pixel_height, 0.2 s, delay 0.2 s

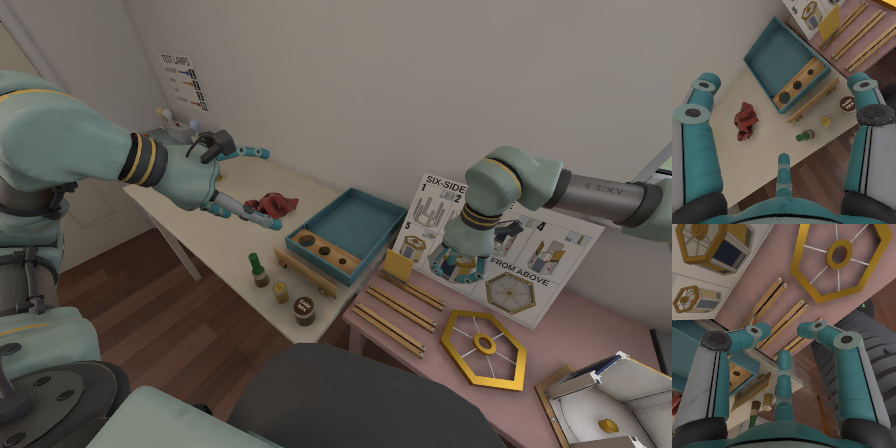R 260 413 312, 3 100 2, -41 3 -91, 36, tips 0 -26 146, 23 13 147, -22 13 147. L -153 235 341, 50 68 53, 62 15 -77, 142, tips 0 82 147, 71 -41 147, -71 -41 147. Base. Camera 608, 0 66 75, 100 0 0

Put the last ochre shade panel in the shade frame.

R404245180502524500492t500502501i497498500m504498500 L251196373500500500500 B500500500
